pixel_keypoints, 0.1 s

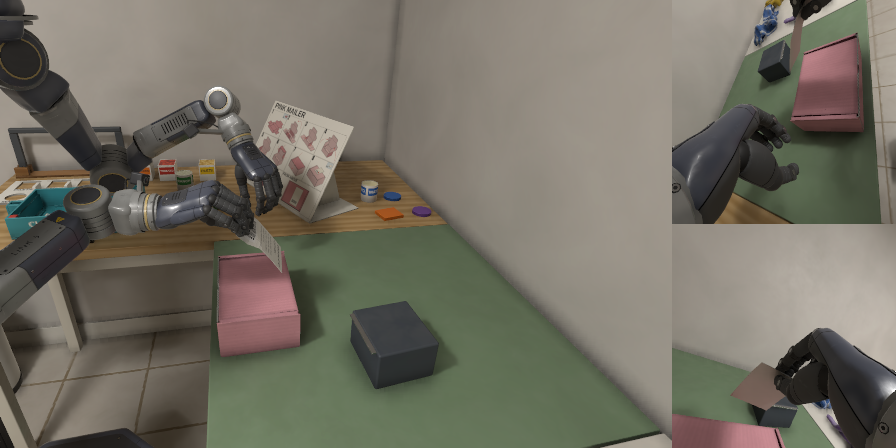R -160 -3 728, 74 47 49, 66 -63 -40, 0, tips 15 42 123, 21 52 125, 4 54 125, -12 50 121, -27 52 109. L -186 -40 945, -5 89 45, -75 -33 58, 30, tips 15 -24 124, 21 -69 126, 4 -69 126, -13 -70 122, -27 -72 109. Base. Camera 554, 4 -89 -45

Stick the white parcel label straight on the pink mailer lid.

R347444498t501509496i499492497m499497499r500500500l500500500 L415396500410466502426478498t500500500i501500500m500500500l500500500 B500500500
